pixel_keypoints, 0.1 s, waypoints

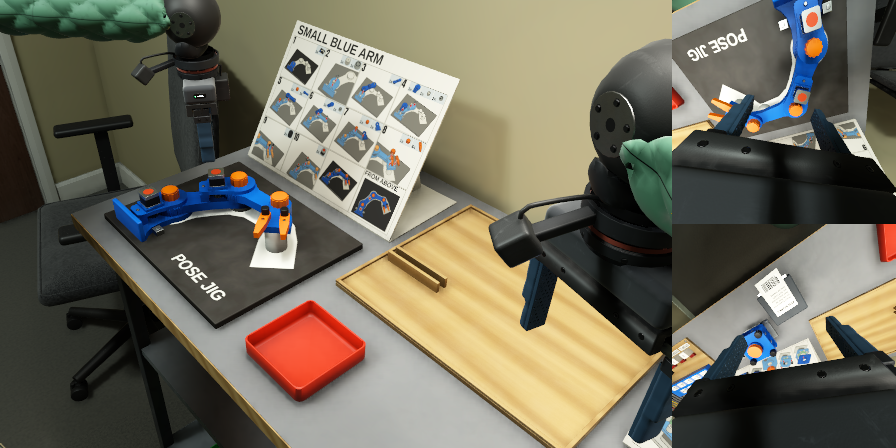R 192 108 477, -1 82 58, -42 -53 74, 110. L -215 -138 1037, 0 81 59, -19 -58 80, 80. Base. Camera 663, 1 -81 -58

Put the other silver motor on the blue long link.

R790522500814805500693629500 L352243430363334436363376431 B500500500
